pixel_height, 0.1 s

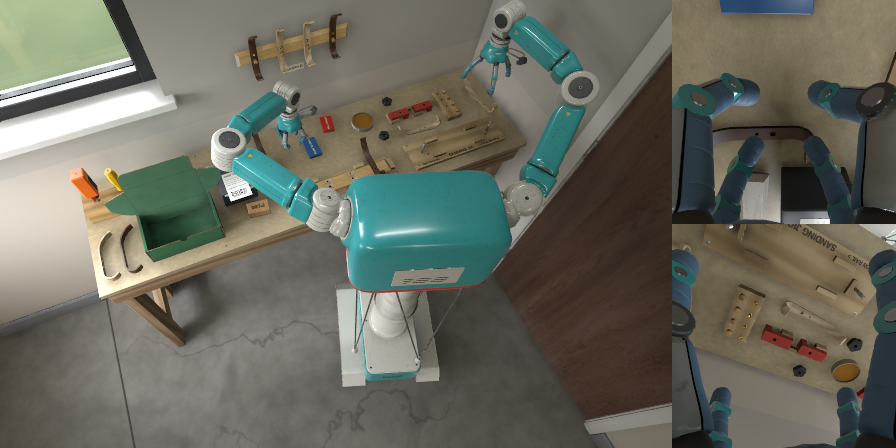R 498 1038 1127, 0 100 0, -100 0 -7, 126, tips 0 -73 123, 72 0 123, 0 72 123, -72 0 123. L -140 1251 1031, 0 100 -1, 93 -1 -35, 47, tips 0 30 123, 30 0 123, 0 -30 123, -30 0 123. Base. Camera 1363, 1 88 48, 100 -1 0

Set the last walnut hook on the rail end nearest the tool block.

R485074324t500500500i500500500m500500500r500500500 L274138112501499500501t500499500i500500500m500499500r500500500 B500500500
